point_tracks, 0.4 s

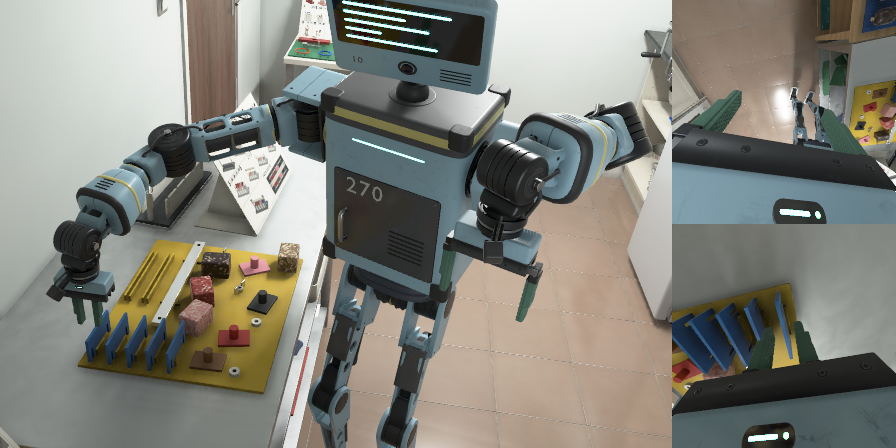R -537 207 1509, -8 83 54, -99 -13 6, 28. L 217 107 1022, -7 84 53, -85 -33 40, 110. Base. Camera 1130, 7 -84 -54
0: (82.2, 274.1, 1.444)
1: (99.4, 319.3, 1.507)
2: (78.3, 316.3, 1.510)
10: (497.9, 227.1, 0.958)
11: (441.6, 279.3, 1.049)
12: (524.2, 312.0, 0.996)
base: (0.000, 0.000, 0.000)

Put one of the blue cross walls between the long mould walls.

0: (82.2, 275.2, 1.442)
1: (99.5, 320.4, 1.506)
2: (78.4, 317.3, 1.509)
10: (498.5, 229.8, 0.956)
11: (442.1, 281.7, 1.047)
12: (524.8, 314.6, 0.994)
